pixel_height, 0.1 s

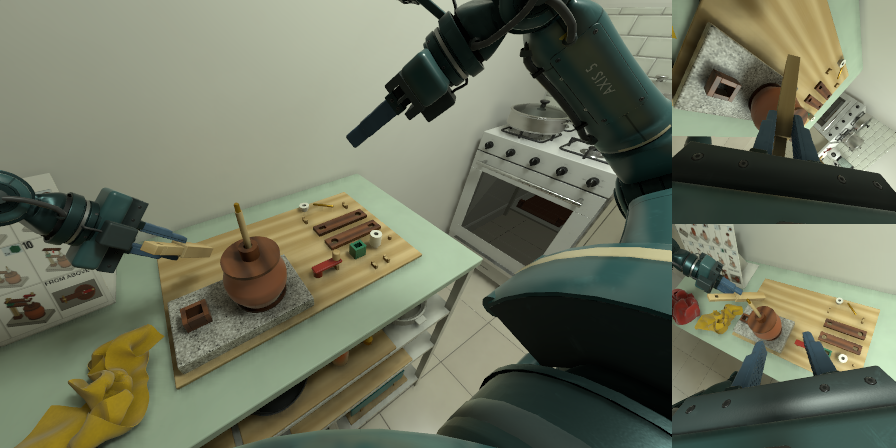R 40 130 377, -65 71 27, 38 0 92, 50. L -284 319 335, 48 76 43, 36 -62 70, 21. Base. Head -32 39. Camera 519, 0 63 78, 100 0 0

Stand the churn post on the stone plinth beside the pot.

L165250203483478488479 B500500500
